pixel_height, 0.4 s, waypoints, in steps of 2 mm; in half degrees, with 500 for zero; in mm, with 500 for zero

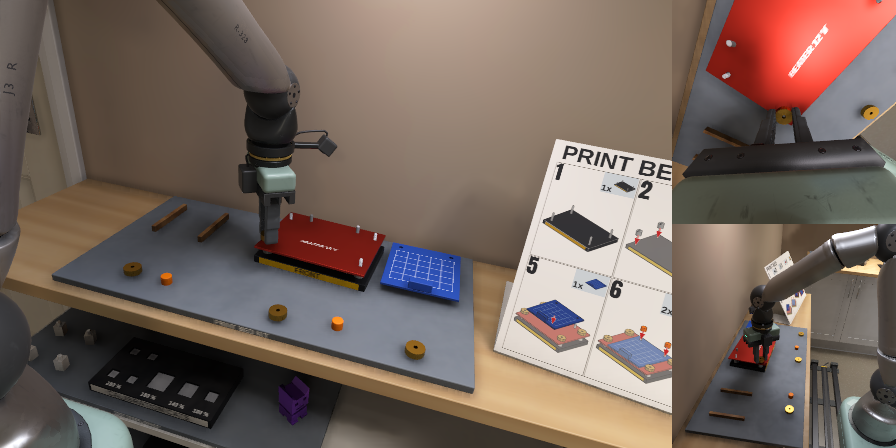R -78 347 616, 0 100 0, 39 0 -92, 22. Camera 1261, 4 46 88, 100 -9 0

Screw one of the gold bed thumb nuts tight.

R267230457499603501490
